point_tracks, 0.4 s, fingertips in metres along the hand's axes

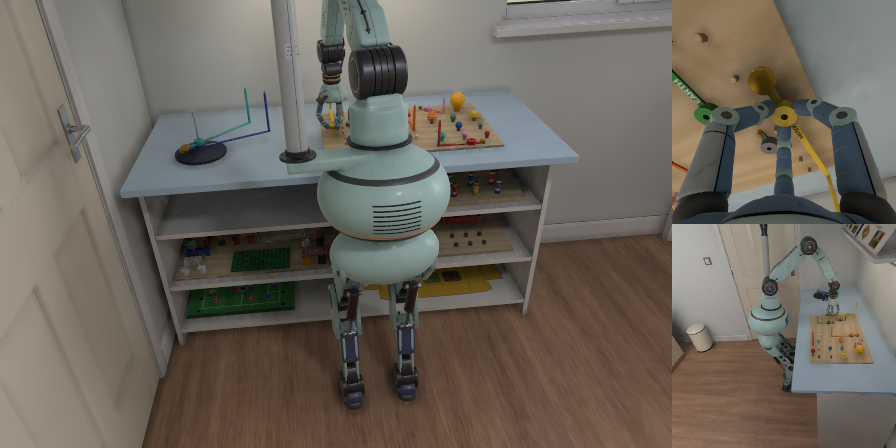R -8 -342 1851, 4 84 54, -57 -43 70, 23, tips 0 -19 146, 18 10 146, -17 10 146. Base. Camera 1536, -5 -84 -54
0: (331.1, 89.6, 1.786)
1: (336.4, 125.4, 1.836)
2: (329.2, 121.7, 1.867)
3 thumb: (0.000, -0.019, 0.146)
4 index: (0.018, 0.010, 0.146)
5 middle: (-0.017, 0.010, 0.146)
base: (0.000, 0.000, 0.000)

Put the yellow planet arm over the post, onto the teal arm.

0: (320.7, 79.4, 1.759)
1: (324.8, 115.5, 1.814)
2: (320.7, 113.0, 1.835)
3 thumb: (0.000, -0.004, 0.139)
4 index: (0.001, 0.001, 0.136)
5 middle: (0.002, -0.001, 0.135)
